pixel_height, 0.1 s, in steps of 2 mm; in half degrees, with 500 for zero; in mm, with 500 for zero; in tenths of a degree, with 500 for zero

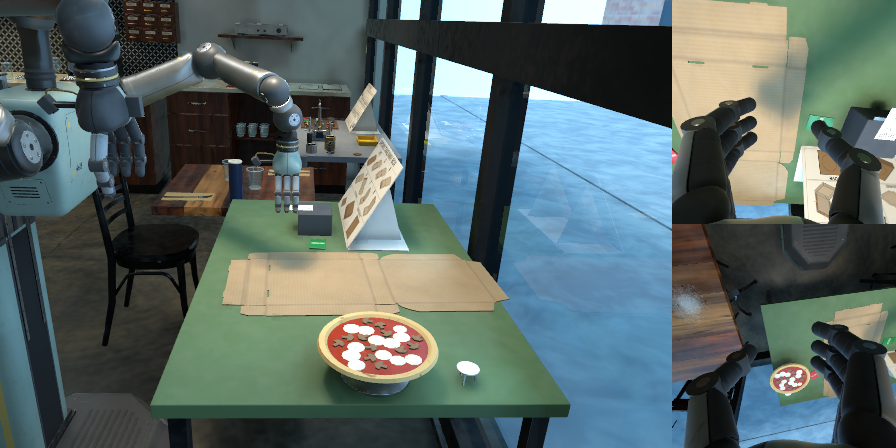R -339 251 822, 3 99 14, -3 -14 99, 63, tips 0 -41 145, 23 40 147, 0 40 147, -23 40 147. L -116 479 1402, 0 100 1, -8 -1 100, 64, tips 0 42 145, 23 -40 147, 0 -40 147, -23 -40 147. Base. Camera 1459, 2 36 93, 100 -4 0

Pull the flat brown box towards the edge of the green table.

R112182599512502499501t500500500i500500500m500500500r500500500 L286201490500500500501t500500500i500499500m500499500r500499500 B500500500
